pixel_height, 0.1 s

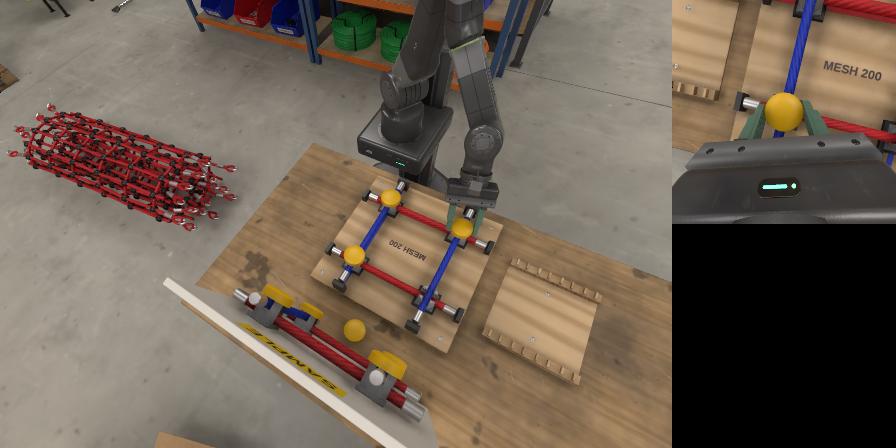R 231 746 413, -12 87 -48, -97 0 25, 52. Base. Camera 817, -10 85 51, 99 12 0

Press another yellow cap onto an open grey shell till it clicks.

R461226073501500500484 B500500500
